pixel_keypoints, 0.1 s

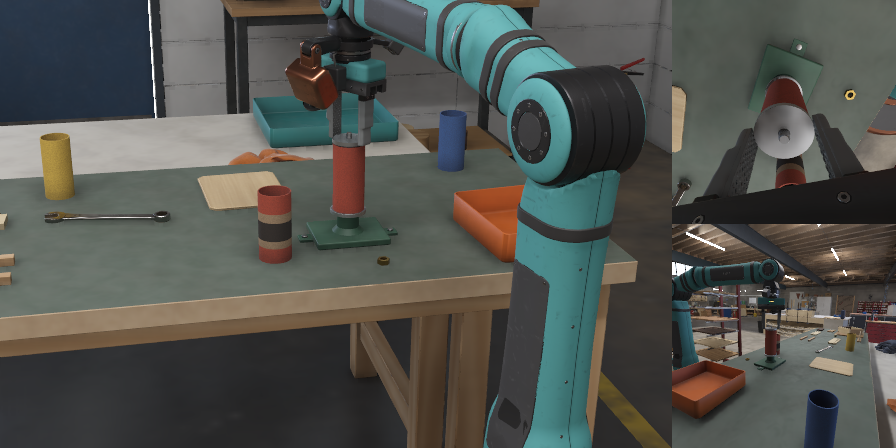R 21 -143 1611, 0 93 37, 72 26 -65, 53. Camera 1537, 1 -93 -37

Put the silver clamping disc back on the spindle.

R513254500498360498527372502
